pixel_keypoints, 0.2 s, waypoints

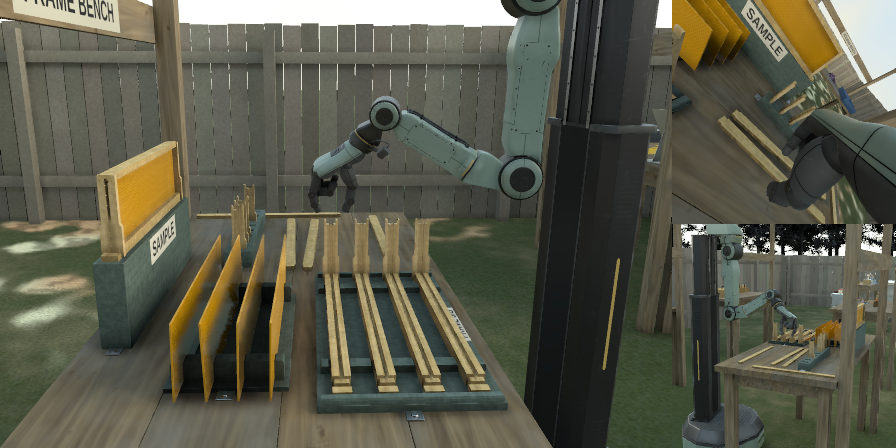R -10 -44 1433, -1 87 49, -100 1 -3, 30, tips 20 22 148, 19 90 150, 8 53 90, -13 48 80. Base. Camera 440, 0 -97 -26

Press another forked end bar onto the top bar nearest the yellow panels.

R495405499504472499487472499t499500500i500500500m500500500r500500500 B525501540
